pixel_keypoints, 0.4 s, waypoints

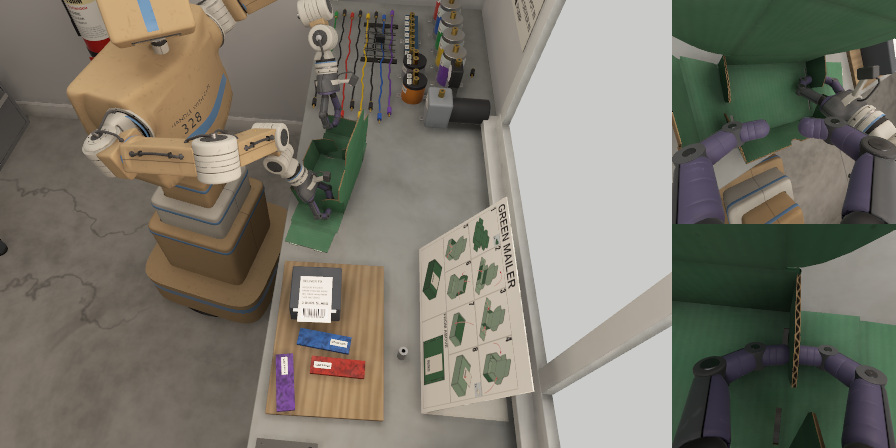R -11 -41 1335, 58 55 60, -23 82 -53, 0, tips 0 -2 126, 0 13 127. L -9 -265 1302, 10 94 34, -34 35 -87, 25, tips 0 21 130, 0 -21 131. Base. Camera 1101, 2 -54 -84

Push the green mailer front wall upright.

R470443504495476507493485507t500509494i500482492 L473298475480366492478361487t500501500i500501500 B500500500
